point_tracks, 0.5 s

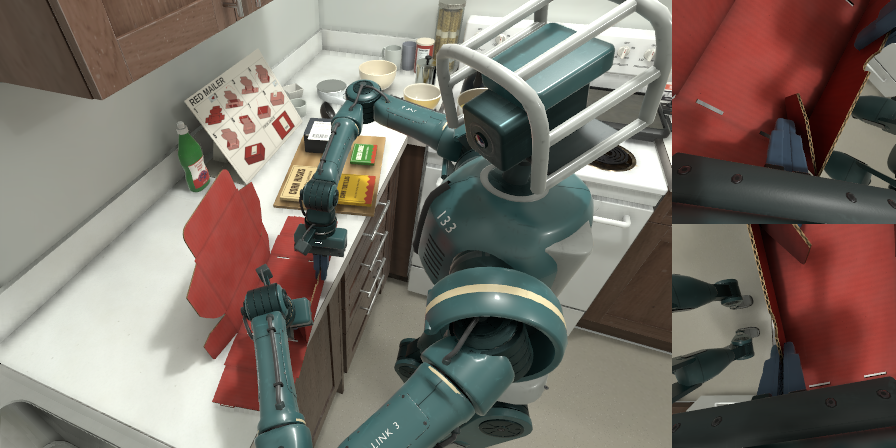R -34 116 949, -1 84 55, -98 -11 15, 2. L -94 214 869, 10 38 92, 98 -18 -4, 0. Base. Camera 788, -3 -73 -69
0: (319.8, 230.1, 0.883)
1: (325.0, 273.2, 0.947)
2: (315.6, 271.9, 0.951)
10: (278.1, 313.0, 0.759)
11: (295.7, 322.3, 0.869)
12: (286.6, 323.9, 0.869)
base: (0.000, 0.000, 0.000)

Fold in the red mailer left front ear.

0: (319.9, 232.0, 0.888)
1: (324.9, 274.7, 0.952)
2: (316.6, 273.6, 0.955)
10: (290.9, 306.8, 0.768)
11: (306.8, 317.0, 0.878)
12: (297.6, 317.9, 0.879)
